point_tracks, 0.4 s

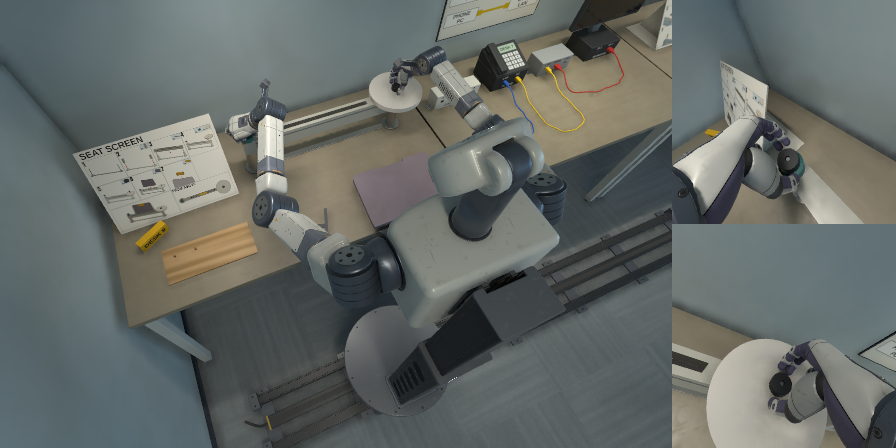R 224 -511 1427, -20 49 85, -24 -87 44, 44, tips 15 18 124, 24 77 126, 6 76 125, -10 40 66, -21 39 59. L -309 -311 1311, -7 16 98, 100 -2 7, 43, tips 15 -18 124, 24 -76 125, 6 -76 125, -10 -41 66, -21 -39 59. Base. Camera 1962, 1 -49 -87
0: (407.1, 57.4, 1.325)
1: (398.3, 91.2, 1.413)
2: (392.9, 79.0, 1.441)
3: (0.015, 0.018, 0.124)
4: (0.024, 0.077, 0.126)
5: (0.006, 0.076, 0.125)
6: (-0.010, 0.040, 0.066)
7: (-0.021, 0.039, 0.059)
10: (238.0, 116.5, 1.193)
11: (253.7, 131.7, 1.313)
12: (234.7, 131.7, 1.309)
13: (0.015, -0.018, 0.124)
14: (0.024, -0.076, 0.125)
15: (0.006, -0.076, 0.125)
16: (-0.010, -0.041, 0.066)
17: (-0.021, -0.039, 0.059)
base: (0.000, 0.000, 0.000)

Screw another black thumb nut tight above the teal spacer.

0: (407.2, 57.4, 1.326)
1: (397.1, 88.4, 1.421)
2: (394.1, 81.7, 1.436)
3: (0.015, 0.027, 0.124)
4: (0.024, 0.066, 0.125)
5: (0.006, 0.067, 0.125)
10: (238.3, 116.3, 1.194)
11: (249.7, 131.6, 1.313)
12: (239.3, 131.6, 1.311)
13: (0.015, -0.028, 0.124)
14: (0.024, -0.066, 0.125)
15: (0.006, -0.066, 0.125)
17: (-0.021, -0.040, 0.059)
